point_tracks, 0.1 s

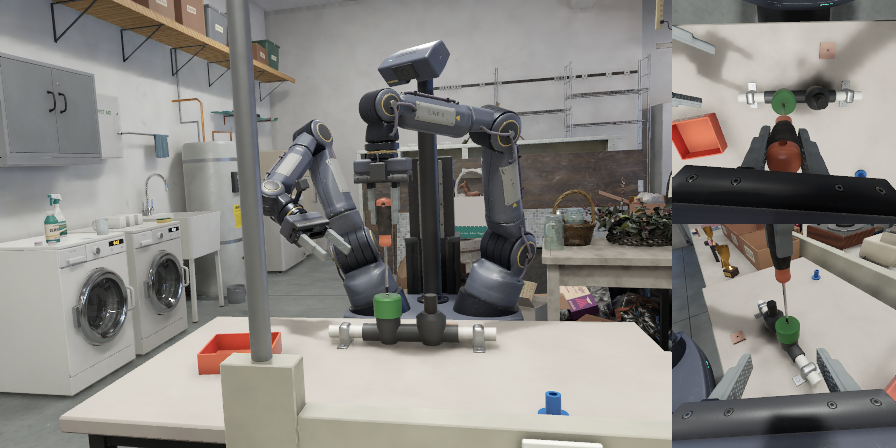R -6 60 1213, 69 55 -48, -63 11 -77, 77. L 99 -12 1110, 5 99 11, 94 -1 -33, 32. Base. Camera 373, -5 -99 -10
0: (297.1, 220.5, 1.270)
1: (345.6, 246.8, 1.250)
2: (318.3, 253.4, 1.175)
10: (381.4, 158.0, 1.097)
11: (396.2, 217.1, 1.102)
12: (371.4, 217.4, 1.119)
base: (0.000, 0.000, 0.000)

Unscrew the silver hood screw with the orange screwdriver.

10: (380.1, 159.0, 1.099)
11: (392.8, 217.3, 1.116)
12: (372.1, 218.8, 1.108)
base: (0.000, 0.000, -0.001)
